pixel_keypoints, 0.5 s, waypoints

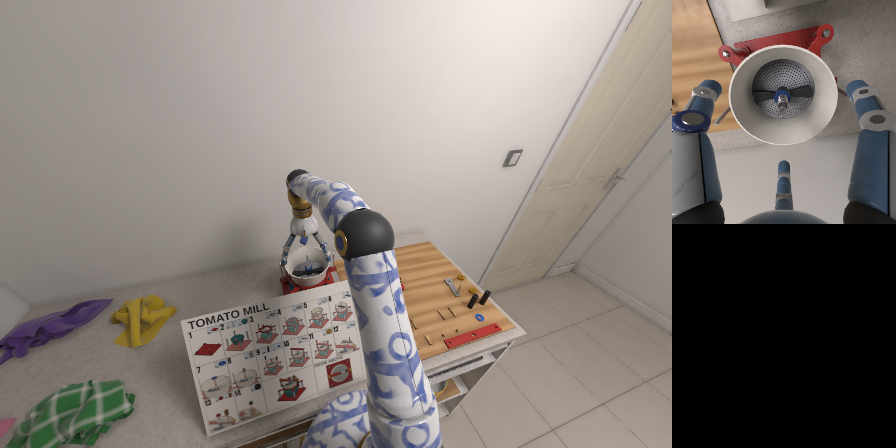R -101 93 764, 0 83 56, -92 -22 32, 142, tips 0 -82 147, 71 41 146, -71 41 146. Base. Camera 1621, 0 -82 -57

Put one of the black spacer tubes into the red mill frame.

R491495488509547498475531483t500517500i480488500m520488500 B500500500
